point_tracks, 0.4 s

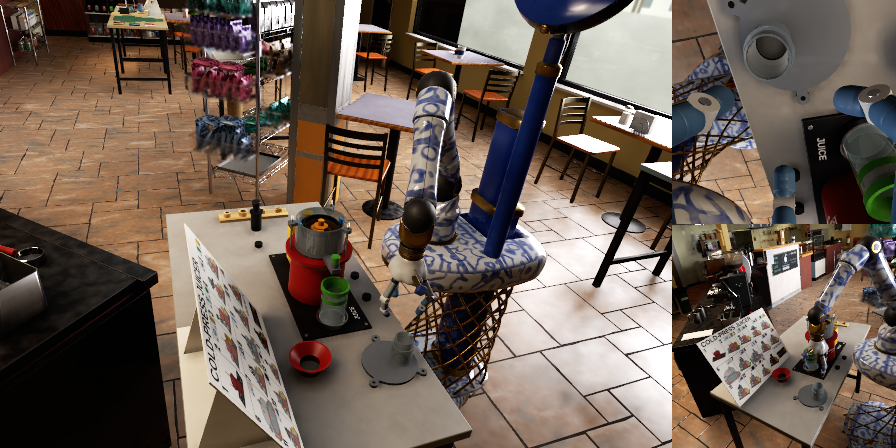R 158 197 1128, -9 86 50, -93 -25 26, 75, tips 0 -46 146, 40 23 146, -39 23 146. Base. Camera 878, 9 -86 -50
0: (407.9, 263.5, 1.068)
1: (418.8, 309.4, 1.116)
2: (381.0, 297.9, 1.141)
3: (0.000, -0.046, 0.146)
4: (0.040, 0.023, 0.146)
5: (-0.039, 0.023, 0.146)
base: (0.000, 0.000, 0.000)

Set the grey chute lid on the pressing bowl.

0: (413.4, 287.9, 1.076)
1: (424.1, 332.7, 1.122)
2: (386.2, 320.9, 1.147)
5: (-0.040, 0.024, 0.147)
